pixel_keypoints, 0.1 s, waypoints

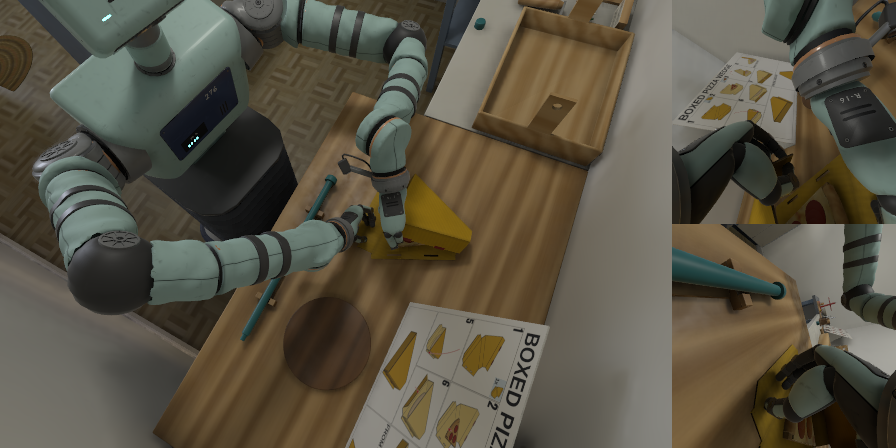R 66 15 756, 49 38 78, 29 -92 27, 23, tips 13 22 104, 18 59 106, 4 57 105. L 112 24 671, 22 45 87, -9 -88 48, 0, tips 15 -32 91, 16 -44 92, 5 -38 52. Base. Camera 1548, -8 -36 -93

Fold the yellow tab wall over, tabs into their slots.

R504480514526528512531497514t510493501i500496500m500499500 L540510564547527561549545562t501490494i501507496m500500500 B500500500
